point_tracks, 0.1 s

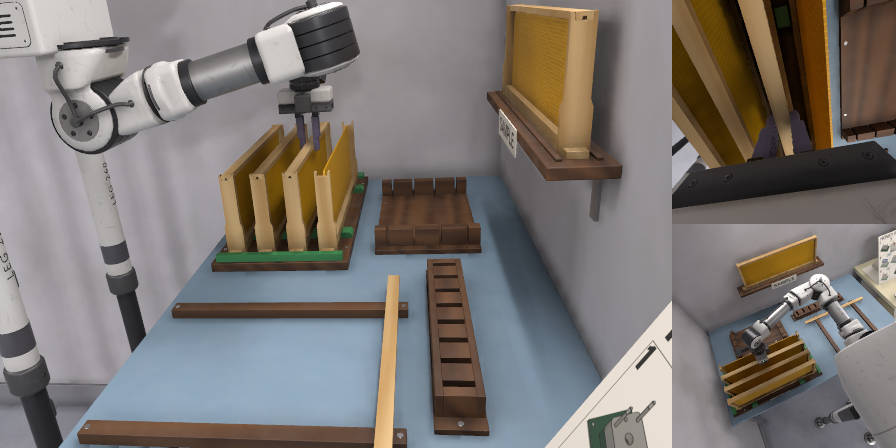R -57 -172 1228, 7 93 36, 99 -2 -14, 18. Base. Camera 458, -7 -93 -36
0: (303.8, 87.6, 1.184)
1: (300.4, 144.1, 1.230)
2: (317.6, 143.4, 1.225)
base: (0.000, 0.000, 0.000)

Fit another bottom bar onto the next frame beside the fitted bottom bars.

0: (303.9, 88.7, 1.185)
1: (297.3, 145.3, 1.232)
2: (320.8, 144.3, 1.225)
